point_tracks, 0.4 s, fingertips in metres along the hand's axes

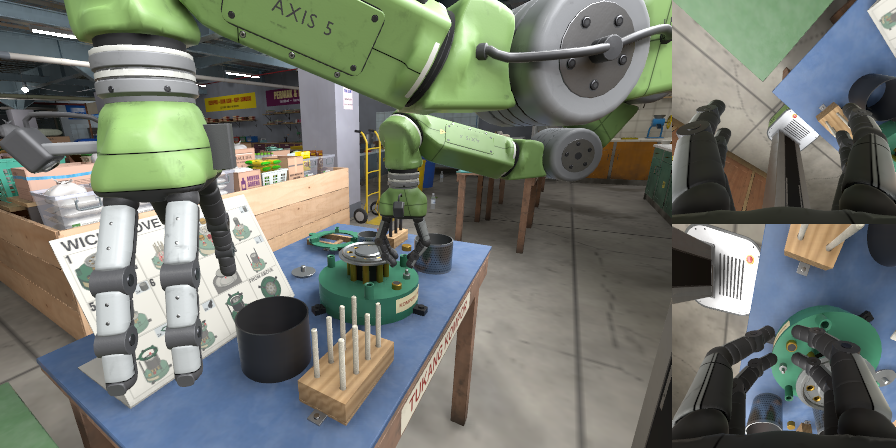R 137 69 689, 4 96 28, -96 -4 26, 18, tips 18 -17 147, 18 16 147, -18 16 147, -18 -16 147. L -117 62 264, 4 96 28, -15 -27 95, 126, tips 18 74 147, 18 -74 147, -18 -74 147, -18 74 147. Base. Camera 1186, -4 -96 -28
0: (402.0, 199.8, 0.656)
1: (410.3, 256.9, 0.685)
2: (391.8, 255.8, 0.694)
3 thumb: (0.018, -0.017, 0.147)
4 index: (0.018, 0.016, 0.147)
5 middle: (-0.018, 0.016, 0.147)
6 ring: (-0.018, -0.016, 0.147)
10: (159.5, 146.4, 0.230)
11: (207.6, 264.9, 0.333)
12: (153.8, 363.0, 0.194)
13 thumb: (0.018, 0.074, 0.147)
14 index: (0.018, -0.074, 0.147)
15 middle: (-0.018, -0.074, 0.147)
16 ring: (-0.018, 0.074, 0.147)
base: (0.000, 0.000, 0.000)

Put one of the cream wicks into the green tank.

0: (403.5, 199.3, 0.656)
1: (411.7, 256.4, 0.685)
2: (393.0, 255.2, 0.695)
4 index: (0.018, 0.017, 0.147)
5 middle: (-0.018, 0.017, 0.147)
6 ring: (-0.018, -0.017, 0.147)
10: (164.1, 143.3, 0.230)
11: (210.6, 262.8, 0.333)
12: (158.9, 359.3, 0.194)
base: (0.044, 0.063, 0.001)
